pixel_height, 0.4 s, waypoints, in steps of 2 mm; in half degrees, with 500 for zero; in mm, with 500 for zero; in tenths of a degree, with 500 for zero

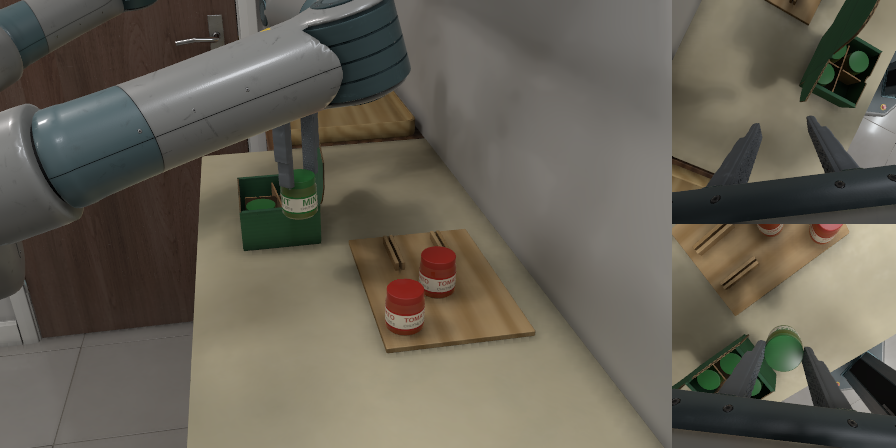R -71 441 1006, 1 100 -1, -56 0 -83, 54. L -65 401 1383, 4 97 -24, -72 -14 -68, 66. Base. Camera 1455, -1 47 88, 100 2 0

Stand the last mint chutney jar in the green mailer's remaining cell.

R259149499501503501490 L309082527 B500500500
